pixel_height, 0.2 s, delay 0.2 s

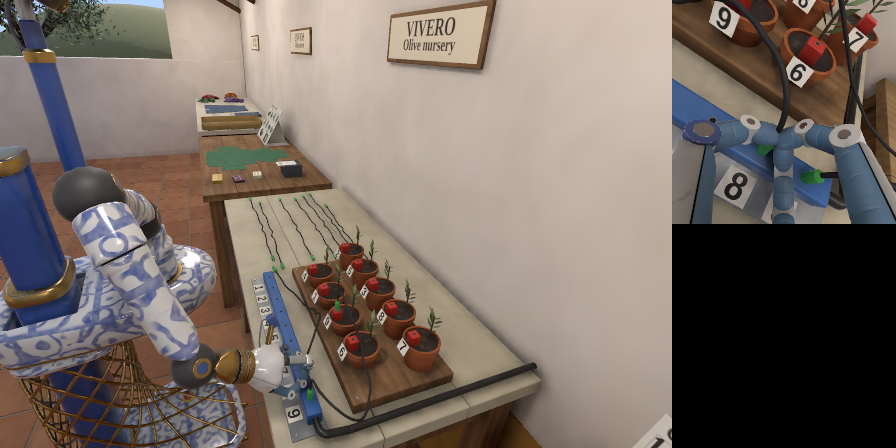R -40 614 531, 75 50 43, 49 2 -87, 0, tips 0 -12 132, 1 -1 131, -8 4 131. Base. Camera 680, 1 45 89, 100 -3 0

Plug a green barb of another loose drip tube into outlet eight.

R307367067500500500520t500520482i475486470m523487475 B500500500
